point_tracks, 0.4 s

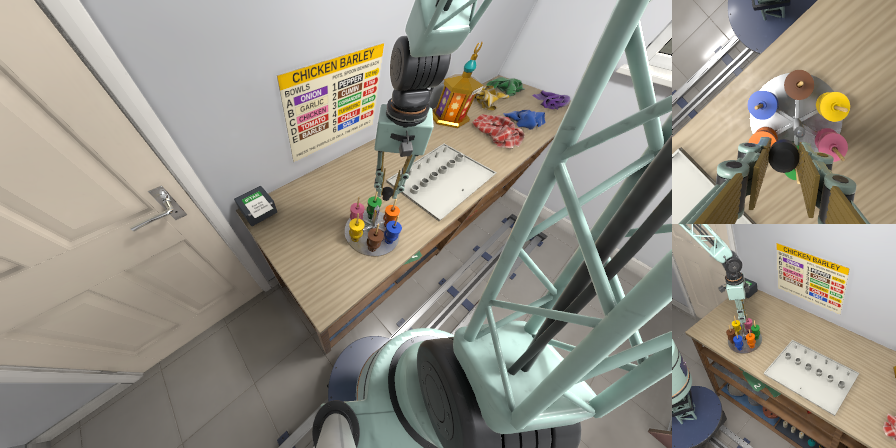R 163 -109 698, 2 57 82, -98 -15 13, 33. Base. Camera 735, 0 -58 -81
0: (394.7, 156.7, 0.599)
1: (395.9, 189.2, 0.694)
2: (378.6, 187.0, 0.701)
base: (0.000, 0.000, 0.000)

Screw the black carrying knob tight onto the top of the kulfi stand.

0: (387.1, 162.1, 0.600)
1: (387.1, 193.5, 0.697)
2: (372.9, 192.3, 0.700)
